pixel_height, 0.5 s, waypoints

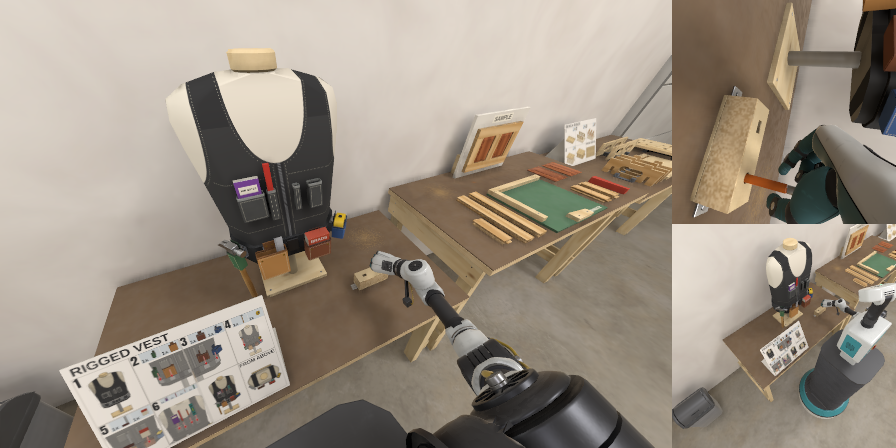R 179 697 595, 12 64 76, -99 -1 17, 13, tips 15 27 124, 15 66 125, 6 43 74, -10 40 66, -21 39 59. Base. Head -25 39. Camera 802, 0 64 77, 100 0 0

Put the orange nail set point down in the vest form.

R379262102500500500501t500500500i500501500m500500500r500500501l500500501 B500500500 E499500
